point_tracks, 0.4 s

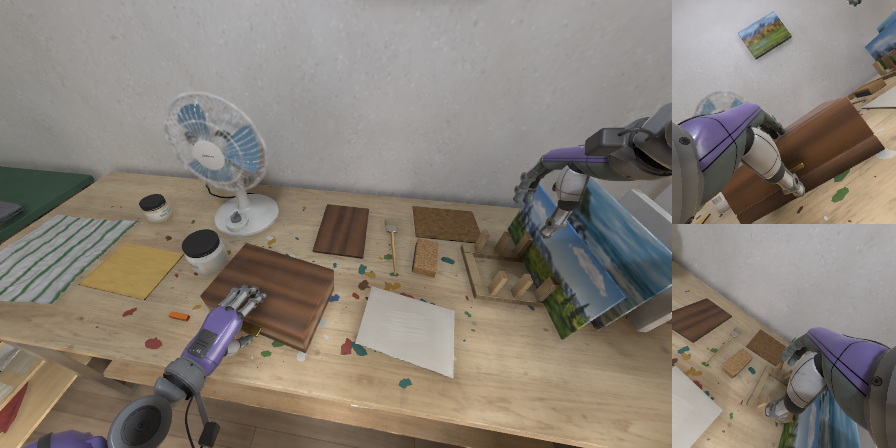R 321 -20 404, -1 73 68, 14 -67 73, 69, tips 15 5 125, 24 89 126, 7 89 126, -10 40 66. L -175 199 529, 24 9 97, -26 96 -3, 81, tips 15 -1 126, 21 -97 126, 4 -98 125, -13 -101 122. Base. Head 0 43. Camera 721, 0 -73 -68
0: (586.2, 138.5, 0.323)
1: (548.2, 229.5, 0.372)
2: (523.6, 193.9, 0.437)
3: (0.015, 0.005, 0.125)
4: (0.024, 0.089, 0.126)
5: (0.007, 0.089, 0.126)
6: (-0.010, 0.040, 0.066)
10: (210.7, 337.5, 0.413)
11: (245.4, 341.3, 0.528)
12: (258.4, 294.2, 0.530)
13: (0.015, -0.001, 0.126)
14: (0.021, -0.097, 0.126)
15: (0.004, -0.098, 0.125)
16: (-0.013, -0.101, 0.122)
base: (0.000, 0.000, 0.000)
head: (0.001, 0.752)

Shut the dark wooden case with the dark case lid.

0: (586.3, 138.7, 0.323)
1: (548.1, 229.6, 0.372)
2: (523.6, 194.0, 0.437)
6: (-0.010, 0.041, 0.065)
10: (205.7, 339.8, 0.403)
11: (239.8, 349.7, 0.513)
12: (256.1, 296.0, 0.523)
13: (0.015, 0.006, 0.124)
14: (0.021, -0.101, 0.125)
15: (0.004, -0.100, 0.125)
16: (-0.013, -0.100, 0.122)
